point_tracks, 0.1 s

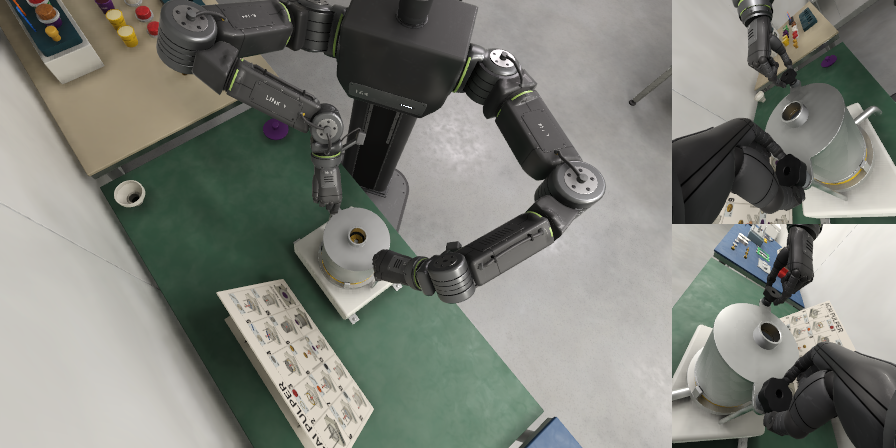R -11 -50 897, -7 35 93, 11 93 -35, 20, tips 11 16 104, 12 59 105, 5 38 53, -9 36 47, -18 35 42. L 111 101 847, -7 36 93, 88 47 -11, 20, tips 12 -17 104, 12 -61 105, 5 -38 52, -9 -36 47, -18 -35 43. Base. Camera 1844, 7 -36 -93
0: (334.1, 178.1, 0.785)
1: (329.6, 194.1, 0.904)
2: (331.3, 209.4, 0.890)
3: (0.011, 0.016, 0.104)
4: (0.012, 0.059, 0.105)
5: (0.005, 0.038, 0.053)
6: (-0.009, 0.036, 0.047)
7: (-0.018, 0.035, 0.042)
10: (397.0, 253.2, 0.735)
11: (393.0, 272.7, 0.844)
12: (377.0, 264.0, 0.849)
13: (0.012, -0.017, 0.104)
14: (0.012, -0.061, 0.105)
15: (0.005, -0.038, 0.052)
16: (-0.009, -0.036, 0.047)
17: (-0.018, -0.035, 0.043)
base: (0.000, 0.000, 0.000)

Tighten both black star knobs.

0: (335.2, 178.0, 0.785)
1: (330.7, 197.0, 0.901)
2: (331.8, 206.5, 0.892)
3: (0.016, 0.029, 0.102)
4: (0.013, 0.050, 0.103)
5: (0.005, 0.038, 0.052)
6: (-0.009, 0.036, 0.046)
10: (398.2, 253.0, 0.733)
11: (390.9, 270.9, 0.843)
12: (380.9, 265.5, 0.846)
13: (0.012, -0.030, 0.102)
14: (0.015, -0.046, 0.102)
16: (-0.009, -0.036, 0.046)
